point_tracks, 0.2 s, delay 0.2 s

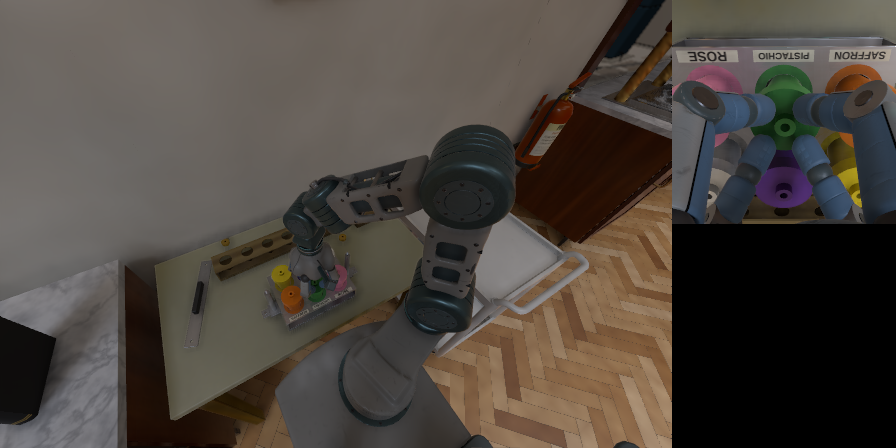R -58 153 697, 0 65 76, -96 -22 18, 25, tips 0 -22 157, 22 0 157, 0 22 157, -22 0 157. Base. Camera 752, 0 -65 -76
0: (310.6, 254.8, 0.606)
1: (321.7, 281.8, 0.692)
2: (305.8, 277.5, 0.701)
3: (0.000, -0.022, 0.157)
4: (0.022, 0.000, 0.157)
5: (0.000, 0.022, 0.157)
6: (-0.022, 0.000, 0.157)
base: (0.000, 0.000, 0.000)

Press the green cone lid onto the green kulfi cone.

0: (310.4, 253.7, 0.603)
1: (321.6, 281.0, 0.689)
2: (305.7, 276.7, 0.697)
3: (0.000, -0.023, 0.158)
4: (0.021, 0.000, 0.157)
5: (0.000, 0.023, 0.157)
6: (-0.020, 0.000, 0.158)
base: (0.000, 0.000, 0.001)
